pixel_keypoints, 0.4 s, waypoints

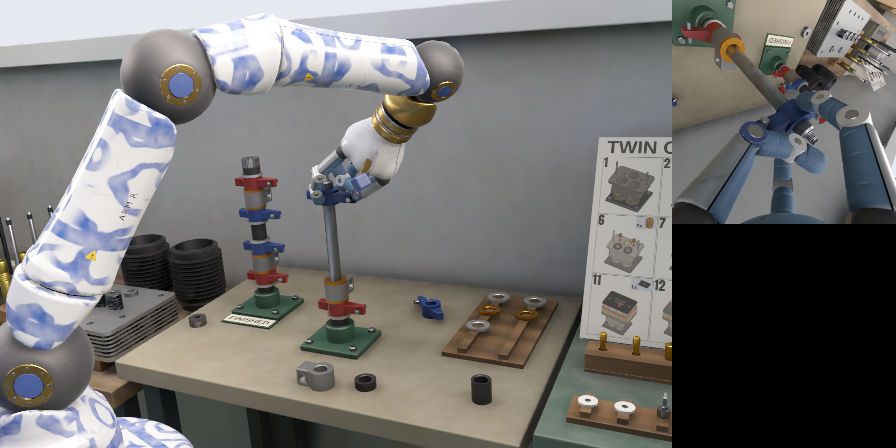R -1 -39 1014, -48 59 65, -60 -76 25, 35, tips 0 29 102, 21 10 149, -22 10 149. Base. Camera 1268, -9 -96 -28

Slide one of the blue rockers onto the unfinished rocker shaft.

R545447518509535519493504514t500500500i492499498m508499498 B500500500
